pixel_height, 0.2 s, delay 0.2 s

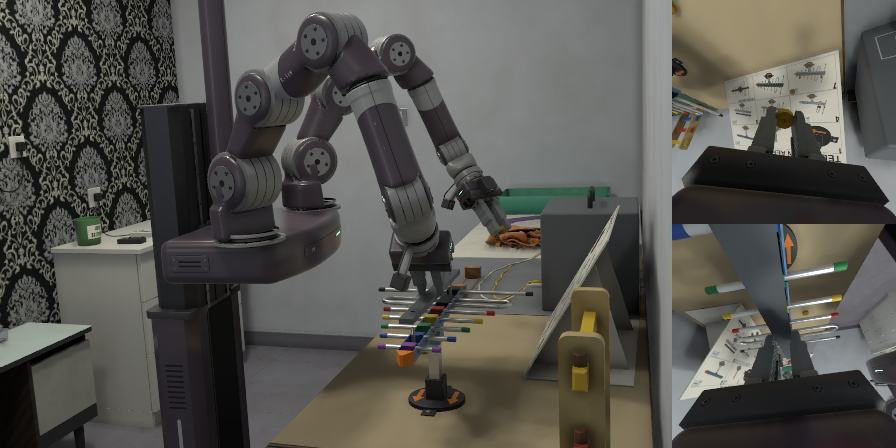R 143 322 1310, 20 75 63, -95 0 31, 21. L 352 309 1763, 37 76 -53, 82 0 57, 24. Base. Camera 535, -1 16 99, 100 6 0

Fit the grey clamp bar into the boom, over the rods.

R429287208502500499479 L498227226500500500476 B500500500
